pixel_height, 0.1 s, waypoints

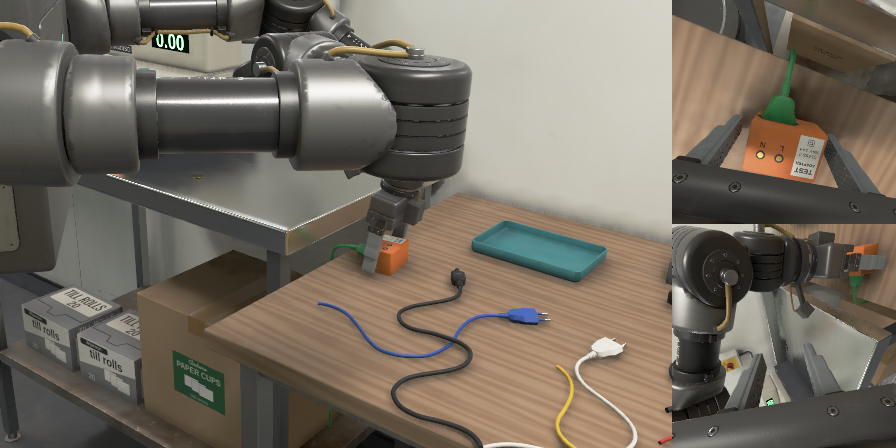R -15 287 1101, 29 40 87, -14 92 -37, 44. L 95 527 1185, -16 98 8, 48 1 88, 92. Base. Camera 547, 1 37 93, 100 -3 0

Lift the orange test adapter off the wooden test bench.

R319124260 L382254019500500500460 B501500500
